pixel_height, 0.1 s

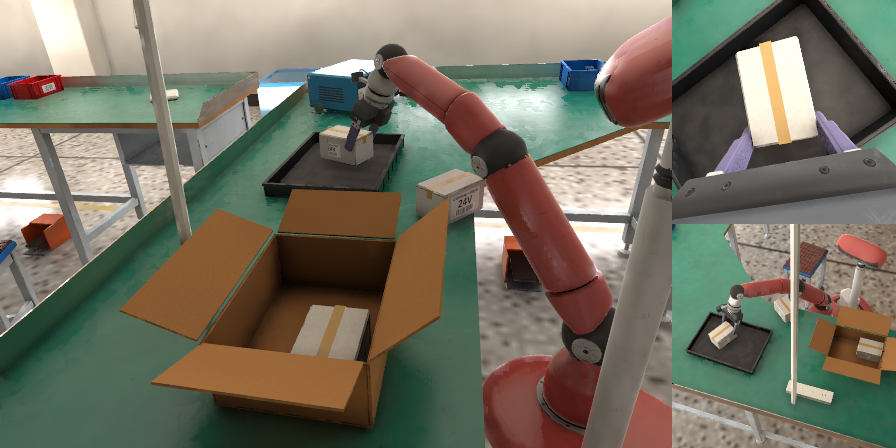R 34 404 1191, -34 90 28, 64 0 77, 79. Camera 475, -3 47 88, 100 7 0

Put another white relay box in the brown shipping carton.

R358135097502488502483
